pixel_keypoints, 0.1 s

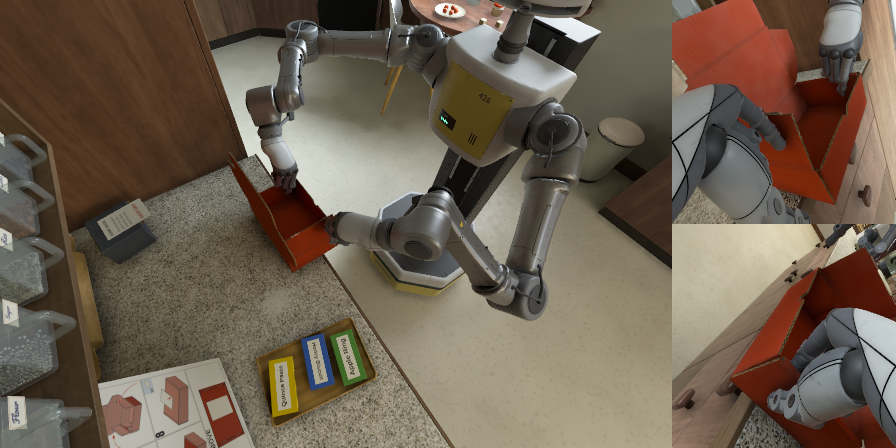R -157 -109 884, -22 65 72, 59 68 -43, 0, tips 18 47 133, 17 68 135, 7 48 68, -11 46 60. L 20 25 723, -20 27 94, 94 33 11, 43, tips 12 -10 134, 17 -91 135, 7 -47 80, -11 -43 72. Base. Camera 1647, 0 -52 -85

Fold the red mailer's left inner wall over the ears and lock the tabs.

R451393500444440500448446500t499515494i502486496m500500500r500500500 L507472522513518499488500520t500500500i500499500m500500500r500500499 B500500500
